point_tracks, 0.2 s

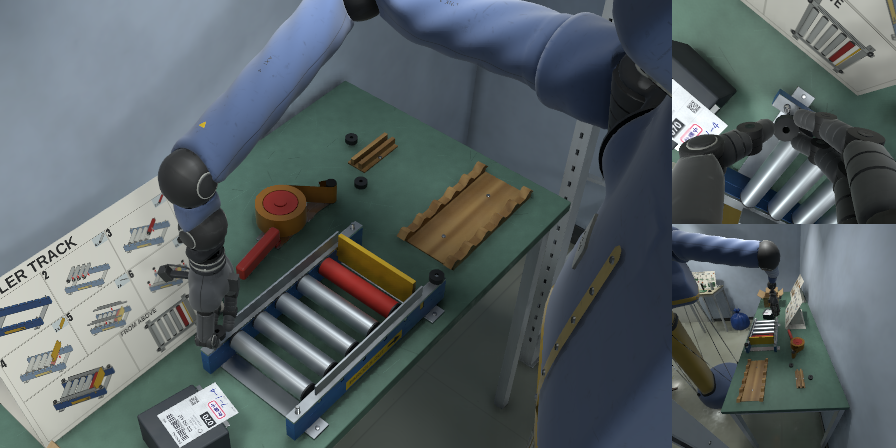R -210 186 1683, -1 69 72, 18 -71 68, 19, tips 0 -22 176, 15 20 178, -15 19 178. Base. Camera 1460, 1 -70 -72
0: (209.8, 284.6, 1.597)
1: (212.7, 337.5, 1.670)
2: (218.6, 320.2, 1.696)
3: (0.000, -0.022, 0.176)
4: (0.015, 0.020, 0.178)
5: (-0.015, 0.019, 0.178)
base: (0.000, 0.000, 0.000)

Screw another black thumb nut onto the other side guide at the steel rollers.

0: (202.5, 286.6, 1.604)
1: (206.9, 335.8, 1.682)
2: (210.5, 325.2, 1.698)
3: (0.000, -0.012, 0.173)
4: (0.015, 0.012, 0.175)
5: (-0.015, 0.012, 0.176)
